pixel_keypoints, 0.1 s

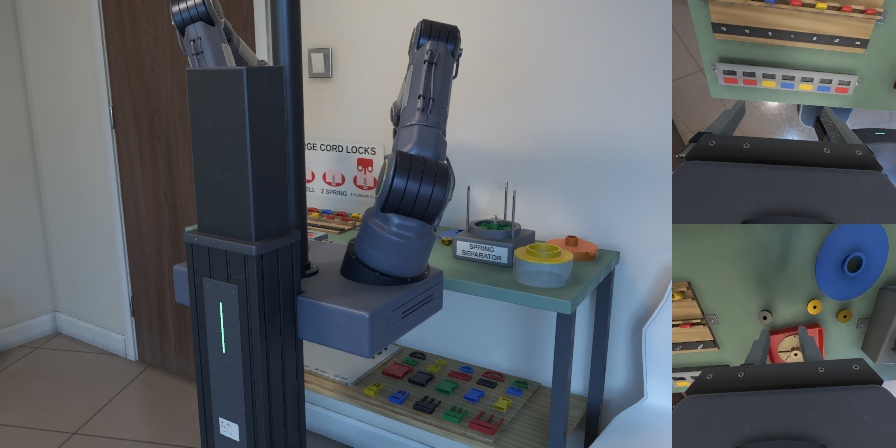R 180 -55 1640, 2 97 24, 81 13 -57, 41. L -206 -168 1697, 2 97 24, 81 13 -57, 110. Base. Camera 442, -2 -97 -24

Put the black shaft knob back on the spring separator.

R559413517549479517569482518 L420336500 B500500500
